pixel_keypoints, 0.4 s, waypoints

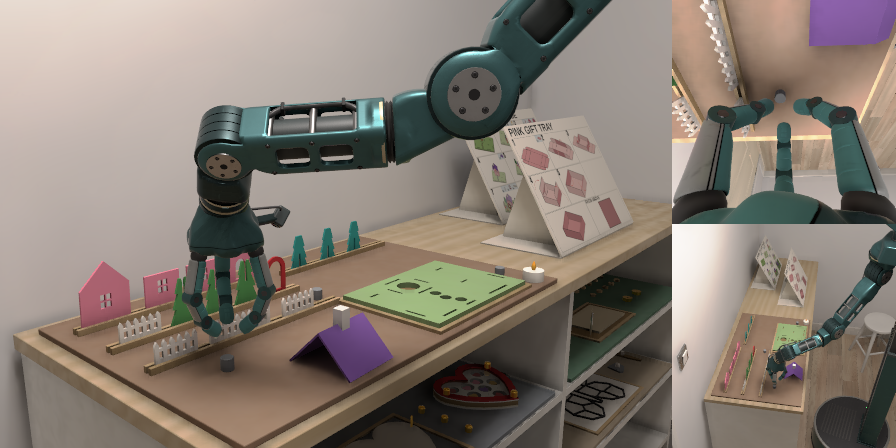R -136 122 848, 1 97 23, 27 22 -94, 28, tips 0 -23 153, 19 11 153, -19 11 153. Base. Camera 1193, -1 -97 -23

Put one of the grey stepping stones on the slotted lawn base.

R386512506385639502395656511t500500500i501500500m499500500
